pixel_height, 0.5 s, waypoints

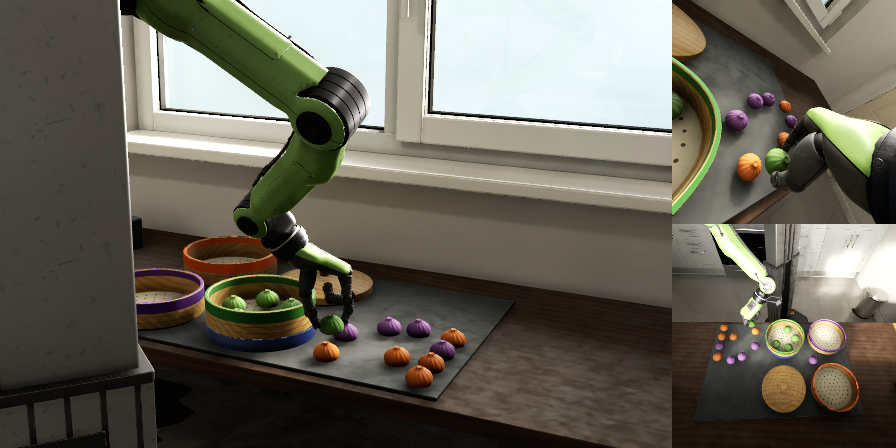R -4 580 1453, 11 98 -17, 95 -5 31, 20, tips 15 22 124, 15 71 125, 6 44 67, -10 41 60. Camera 668, 0 28 96, 100 -1 0

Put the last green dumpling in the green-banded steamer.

R282279126498504504485t500505499i500494499m500500500r500500500
